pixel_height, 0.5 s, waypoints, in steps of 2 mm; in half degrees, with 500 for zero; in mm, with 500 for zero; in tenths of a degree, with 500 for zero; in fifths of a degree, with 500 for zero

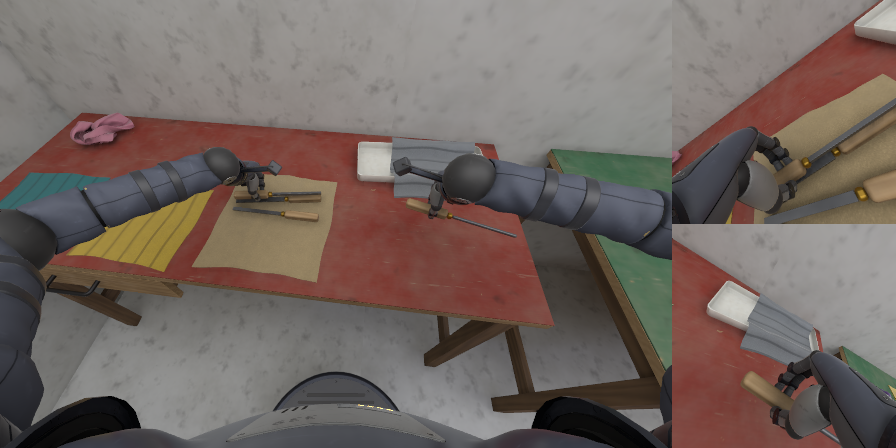R 225 485 392, 0 100 0, 38 0 92, 17, tips 15 29 124, 24 61 125, 6 61 125, -10 42 56, -22 42 51. L -220 567 513, 0 100 -1, 4 -1 -100, 17, tips 15 -32 124, 23 -63 125, 6 -64 125, -10 -43 56, -22 -42 51. Base. Head 0 54. Camera 1406, 0 81 58, 100 0 0

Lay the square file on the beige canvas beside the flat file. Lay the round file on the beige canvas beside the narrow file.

R433208461500501500485t502520493i498490497m500491496r500500500l501500501 L257194417500500500485t501490497i499505498m500505498r500501500l500500500 B500500500 E499500
